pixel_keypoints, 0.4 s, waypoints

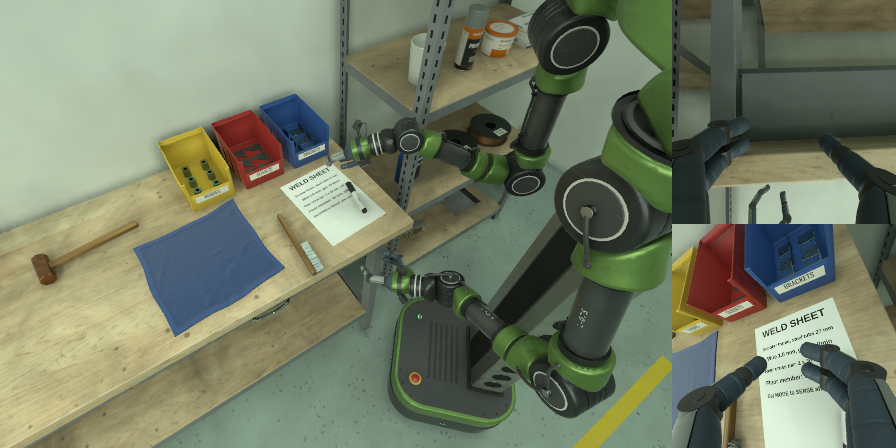R 4 -184 1086, -58 17 80, 79 -13 60, 34, tips 0 -26 145, 12 25 147, -12 25 147. L 120 117 1096, -54 -35 76, -83 35 -43, 70, tips 0 44 145, 12 -43 146, -12 -43 146. Camera 1781, 0 -62 -79

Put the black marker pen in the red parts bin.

R525392515507433530525426516t500500500i500500500m500500500 L565584500526566498551546502t500500500i500500500m500500500
